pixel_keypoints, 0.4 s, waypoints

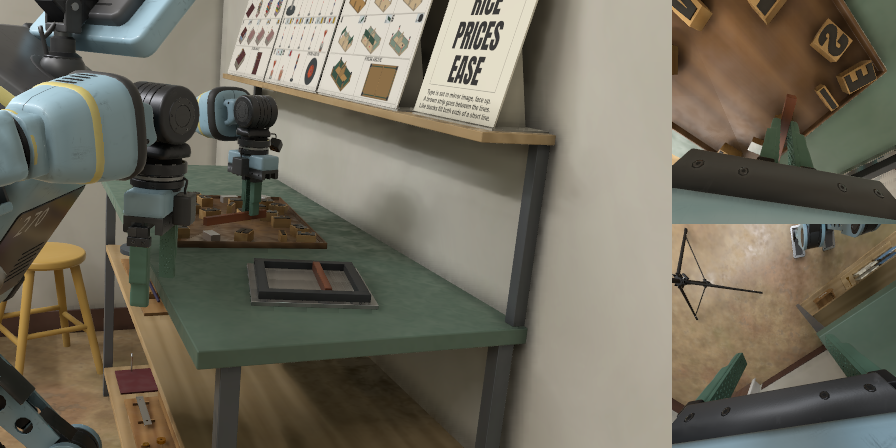R -225 71 942, -8 97 22, 5 -21 98, 110. L -184 -33 1636, -8 97 23, 73 21 -65, 11. Base. Camera 410, 8 -97 -22

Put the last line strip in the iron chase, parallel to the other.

R322442500 L431407425432496431423495421 B499500500
